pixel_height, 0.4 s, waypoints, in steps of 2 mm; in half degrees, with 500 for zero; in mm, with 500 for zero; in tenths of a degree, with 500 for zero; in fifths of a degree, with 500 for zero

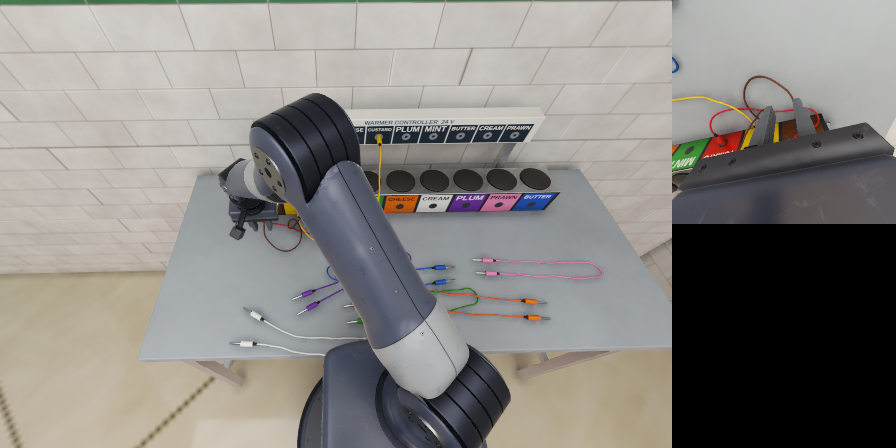R -199 678 468, -2 99 16, -100 0 -7, 28. Base. Head 0 55. Camera 1571, 0 82 57, 100 0 0

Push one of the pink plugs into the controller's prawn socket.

R308241450505466501500 B500500500
